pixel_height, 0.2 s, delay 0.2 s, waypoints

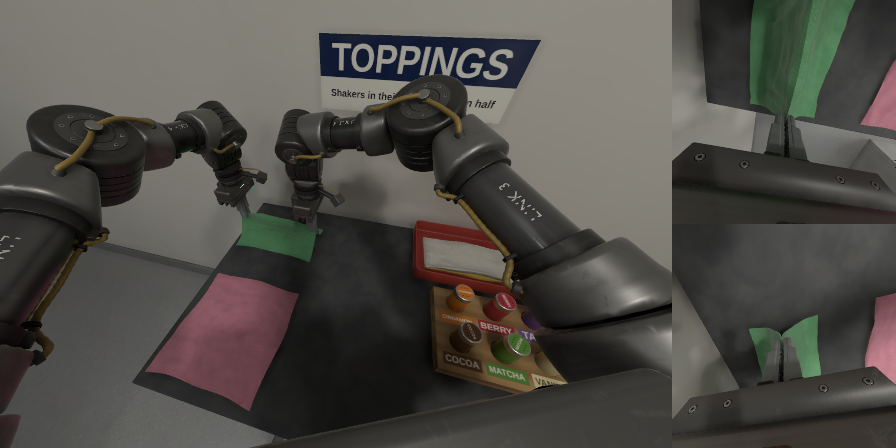R -70 477 453, 0 100 0, -25 0 -97, 3. L -283 477 512, 0 100 0, -26 0 -97, 3. Base. Head -9 46. Camera 568, 0 72 70, 100 0 0

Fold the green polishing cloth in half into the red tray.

R309208161500499500497 L238197151500498500498 B500500501
